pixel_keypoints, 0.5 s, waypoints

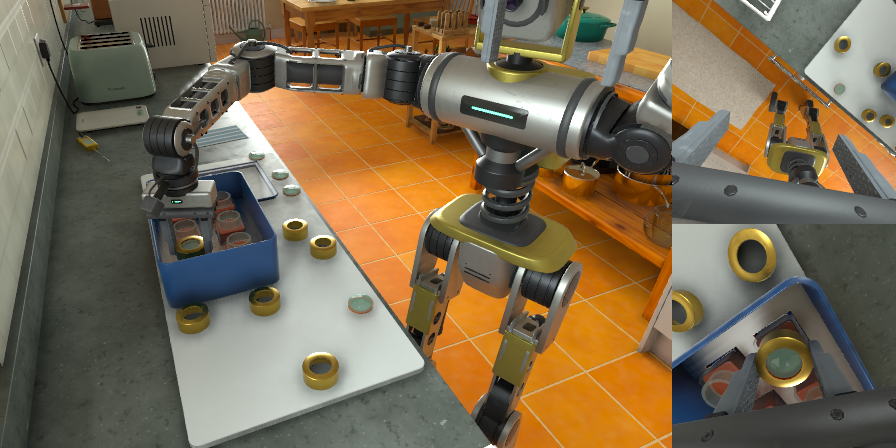R -257 40 890, 1 84 54, -100 2 -2, 51. L 207 -161 491, 1 84 54, -74 -36 56, 110. Base. Camera 615, -1 -84 -54

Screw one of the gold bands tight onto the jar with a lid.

R343446500378533500332534502 L740095500
